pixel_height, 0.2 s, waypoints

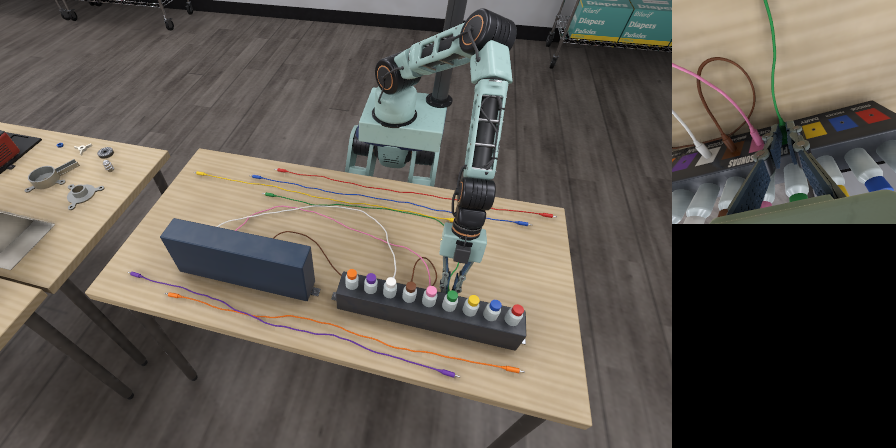R 262 877 529, -8 96 -28, 96 0 -27, 11. Base. Camera 936, -2 75 66, 100 3 0

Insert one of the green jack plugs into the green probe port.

R448290060500500500511 B500500500
